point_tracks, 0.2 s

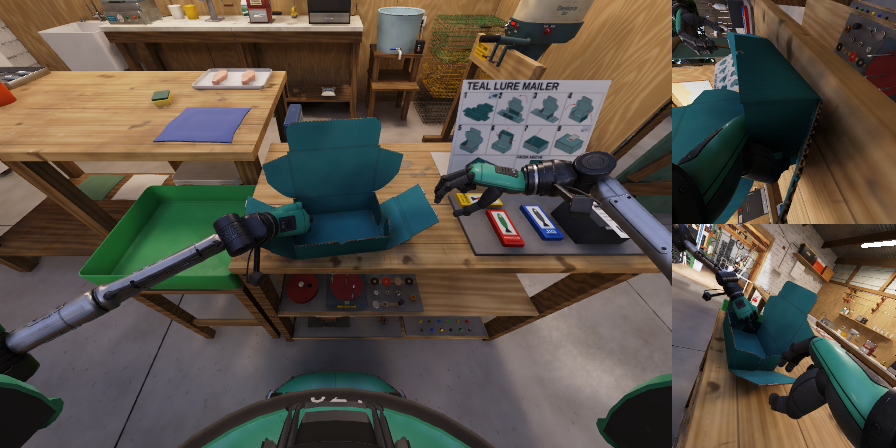R 260 -45 514, -48 50 72, -78 -61 -9, 41, tips 15 19 124, 24 75 125, 6 75 125, -10 40 66, -21 39 60. L -107 -10 619, -12 -18 98, -99 10 -10, 0, tips 10 -41 122, 20 -53 125, 8 -52 123, -10 -43 56, -22 -42 51. Base. Head 0 46. Camera 495, 0 -64 -77
0: (501.3, 167.9, 0.427)
1: (458.2, 211.8, 0.517)
2: (438.4, 195.1, 0.511)
3: (0.015, 0.019, 0.124)
4: (0.024, 0.075, 0.125)
5: (0.006, 0.075, 0.125)
6: (-0.010, 0.040, 0.066)
7: (-0.021, 0.039, 0.060)
10: (293.6, 228.1, 0.502)
11: (292.5, 219.8, 0.618)
12: (299.8, 219.1, 0.620)
13: (0.010, -0.041, 0.122)
14: (0.020, -0.053, 0.125)
15: (0.008, -0.052, 0.123)
16: (-0.010, -0.043, 0.056)
17: (-0.022, -0.042, 0.051)
base: (0.000, 0.000, 0.000)
head: (-0.002, 0.798)

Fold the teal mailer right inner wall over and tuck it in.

0: (506.8, 170.1, 0.449)
1: (460.7, 210.0, 0.538)
2: (443.5, 194.7, 0.523)
3: (0.015, 0.018, 0.124)
6: (-0.009, 0.040, 0.066)
7: (-0.021, 0.039, 0.059)
10: (294.0, 229.8, 0.511)
11: (292.7, 222.2, 0.627)
12: (299.9, 221.5, 0.629)
13: (0.019, -0.071, 0.107)
14: (0.020, -0.038, 0.118)
15: (0.006, -0.040, 0.117)
16: (-0.011, -0.043, 0.056)
